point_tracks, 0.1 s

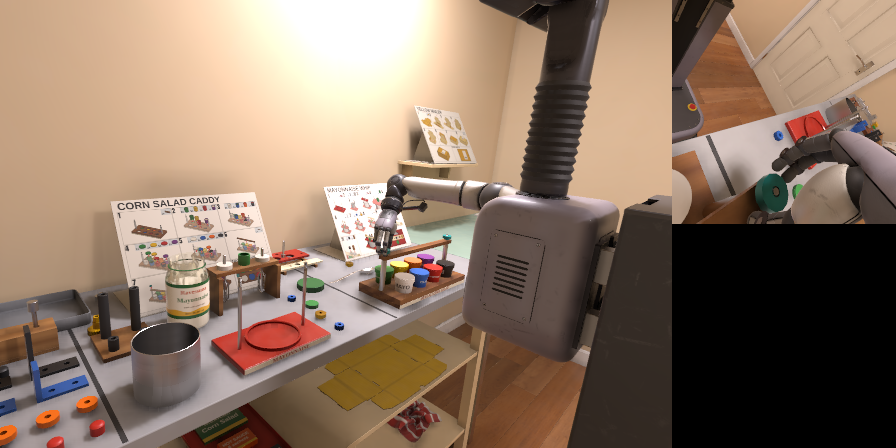R 142 74 1090, -7 97 22, -45 17 -88, 38, tips 12 14 105, 20 64 105, 5 65 105, -8 34 55. Base. Camera 1317, 6 -97 -23
0: (388.8, 207.8, 1.063)
1: (387.8, 246.6, 1.115)
2: (380.9, 251.2, 1.064)
3: (0.012, 0.014, 0.105)
4: (0.020, 0.064, 0.105)
5: (0.005, 0.065, 0.105)
6: (-0.008, 0.034, 0.055)
base: (0.000, 0.000, 0.000)

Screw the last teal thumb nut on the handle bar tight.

0: (388.9, 207.8, 1.063)
1: (387.3, 246.9, 1.111)
2: (381.6, 250.7, 1.069)
3: (0.012, 0.020, 0.105)
4: (0.020, 0.059, 0.105)
5: (0.006, 0.060, 0.105)
